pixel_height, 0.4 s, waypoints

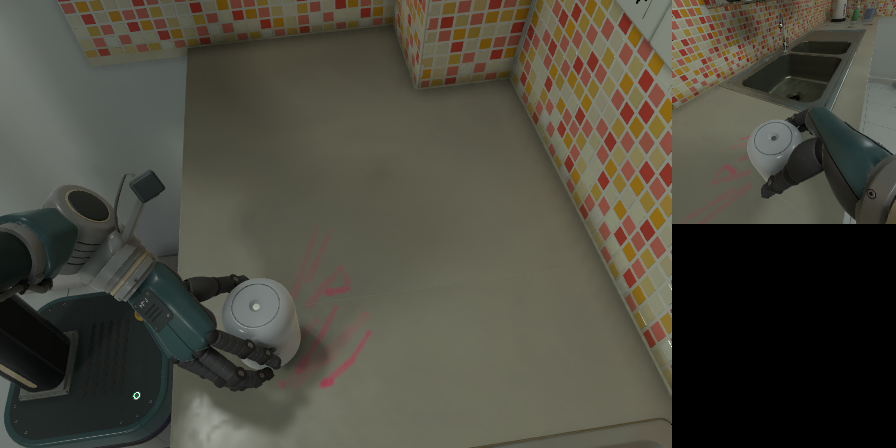R -114 557 246, 63 74 24, 37 -1 -93, 96, tips 15 -12 123, 21 102 125, 4 106 125, -13 107 122, -27 103 103. Camera 633, -3 82 57, 100 3 0

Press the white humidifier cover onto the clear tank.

R238294147494503516500t500499500i500504498m500500500r500500500l500501499
